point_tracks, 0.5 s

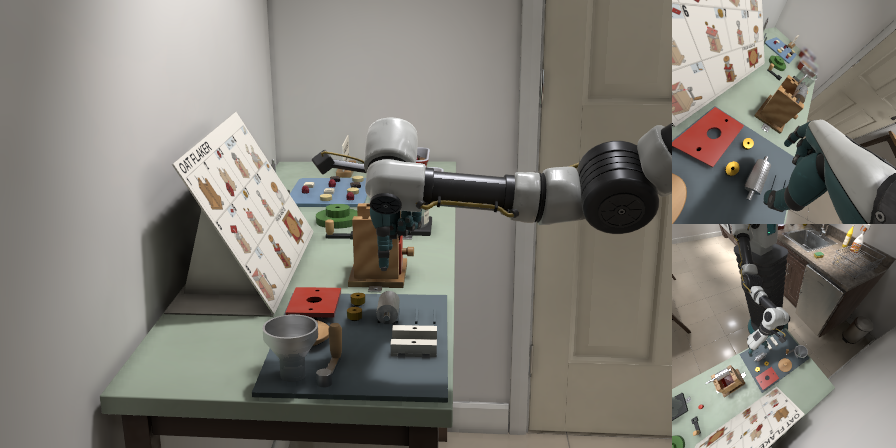R 80 44 1395, 1 95 32, 14 -32 94, 48, tips 15 3 124, 15 90 125, 6 43 74, -10 40 66, -21 39 59. Base. Camera 609, -4 -95 -32
0: (385.5, 178.5, 1.356)
1: (383.2, 258.5, 1.363)
2: (386.9, 243.4, 1.427)
3: (0.015, 0.003, 0.124)
4: (0.015, 0.090, 0.125)
5: (0.006, 0.043, 0.074)
6: (-0.010, 0.040, 0.066)
7: (-0.021, 0.039, 0.059)
base: (0.000, 0.000, 0.000)

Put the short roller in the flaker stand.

0: (384.4, 184.4, 1.355)
1: (383.7, 264.5, 1.362)
2: (387.4, 248.9, 1.426)
4: (0.015, 0.091, 0.125)
